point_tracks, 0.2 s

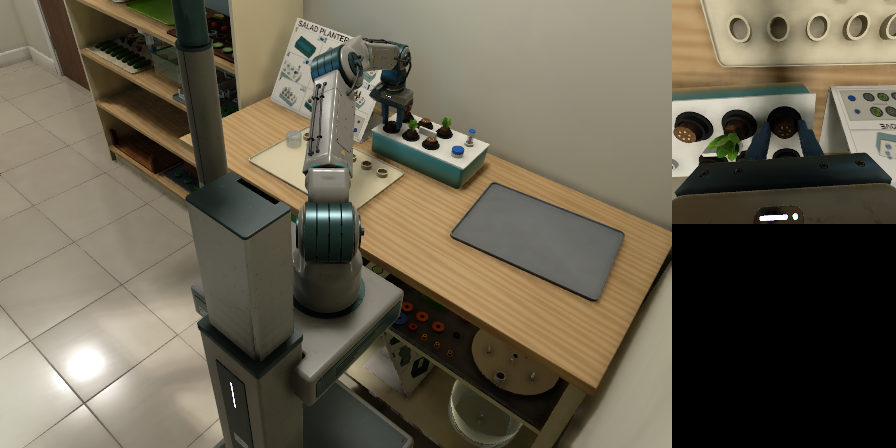R 174 -314 1590, 5 68 73, -81 -41 43, 38. Base. Camera 906, 4 -75 -66
0: (392.5, 87.5, 1.502)
1: (399.4, 124.4, 1.578)
2: (383.3, 118.3, 1.603)
base: (0.000, 0.000, 0.000)

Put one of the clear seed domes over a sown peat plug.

0: (391.1, 81.3, 1.490)
1: (398.1, 118.8, 1.566)
2: (381.9, 112.7, 1.591)
